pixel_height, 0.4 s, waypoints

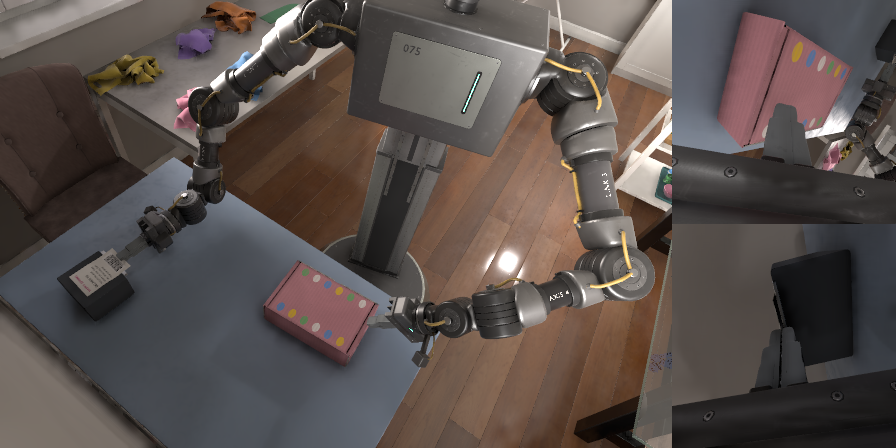R -439 939 570, -65 6 -76, 4 100 5, 0. L 178 889 400, -67 71 23, -67 -71 22, 0. Base. Camera 1016, 8 79 60, 99 -10 0

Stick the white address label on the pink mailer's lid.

R135239108500500500500 L373321128500500500500 B500500500
